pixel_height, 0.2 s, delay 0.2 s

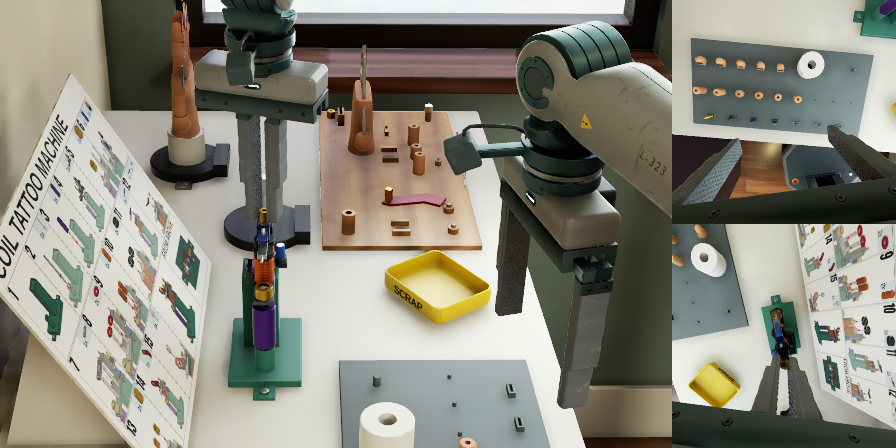R -70 595 1055, 0 100 0, -95 0 31, 12. L 188 590 804, 0 100 0, -26 0 97, 128. Base. Camera 767, 1 50 86, 100 -1 0

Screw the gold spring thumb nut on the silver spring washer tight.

R263206173500547500497 L538344178 B500500500
